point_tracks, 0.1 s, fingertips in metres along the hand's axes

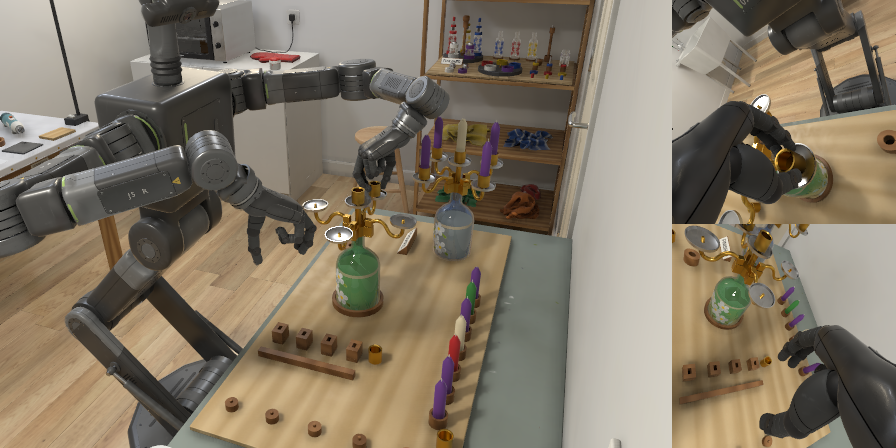R -97 46 1002, 1 88 47, 87 -24 43, 64, tips 15 7 125, 24 86 126, 6 86 126, -10 41 66, -21 39 60. L 87 -90 1303, 0 90 43, 99 -6 13, 19, tips 16 -29 124, 24 -62 126, 5 -63 125, -10 -42 56, -22 -42 51. Base. Camera 1571, -2 -88 -48
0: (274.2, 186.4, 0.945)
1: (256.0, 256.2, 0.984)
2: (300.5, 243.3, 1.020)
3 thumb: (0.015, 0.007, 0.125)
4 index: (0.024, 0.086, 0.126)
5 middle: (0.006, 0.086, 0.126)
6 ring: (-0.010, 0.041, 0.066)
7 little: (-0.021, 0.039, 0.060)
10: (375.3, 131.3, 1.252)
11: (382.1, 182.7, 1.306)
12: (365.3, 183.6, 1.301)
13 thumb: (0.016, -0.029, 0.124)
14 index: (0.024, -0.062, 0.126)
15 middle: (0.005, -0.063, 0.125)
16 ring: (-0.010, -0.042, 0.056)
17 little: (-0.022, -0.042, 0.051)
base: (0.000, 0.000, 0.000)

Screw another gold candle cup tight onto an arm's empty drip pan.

0: (274.4, 186.8, 0.945)
1: (256.0, 256.7, 0.983)
2: (300.8, 243.7, 1.019)
6 ring: (-0.010, 0.041, 0.065)
10: (375.5, 131.4, 1.251)
11: (379.4, 183.3, 1.302)
12: (368.7, 183.0, 1.304)
13 thumb: (0.016, -0.052, 0.116)
14 index: (0.021, -0.049, 0.121)
15 middle: (0.006, -0.053, 0.120)
16 ring: (-0.010, -0.043, 0.056)
17 little: (-0.021, -0.042, 0.051)
